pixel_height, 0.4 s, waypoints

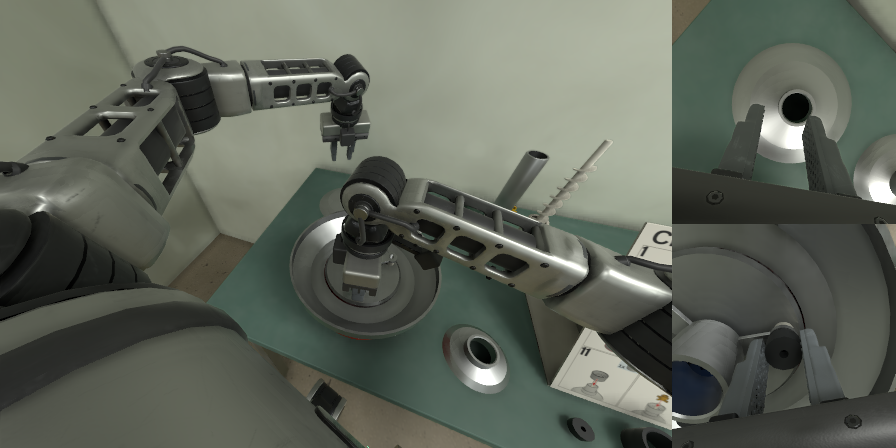R 41 361 205, 0 100 0, -19 0 -98, 26. L 15 303 573, -5 94 34, 99 -1 17, 32. Base. Head 35 45. Camera 494, 0 71 71, 100 0 0

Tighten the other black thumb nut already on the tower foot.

R359284133500497500515 L341154190
